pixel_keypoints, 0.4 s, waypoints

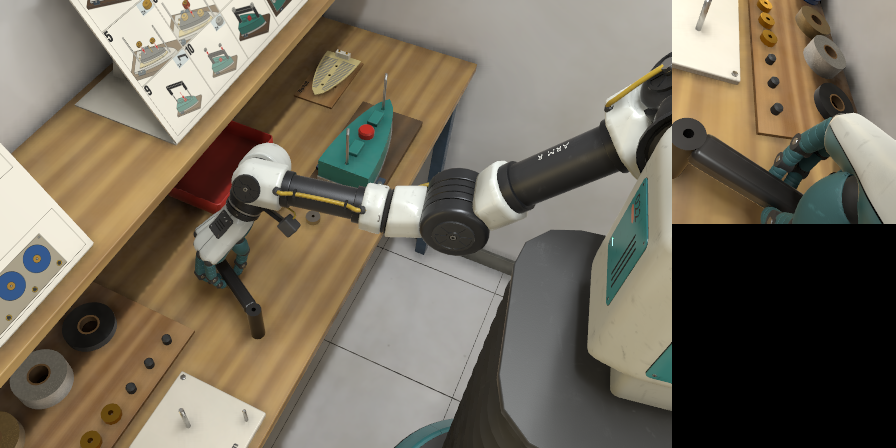R -190 89 1141, 0 61 79, -83 44 -34, 19, tips 15 29 124, 24 63 126, 6 63 125, -10 43 55, -22 42 51. Base. Camera 1035, 1 -61 -79

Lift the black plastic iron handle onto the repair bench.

R383512501403565501381583500t500498500i500502500m500502500r500500500l500500500 B500499500
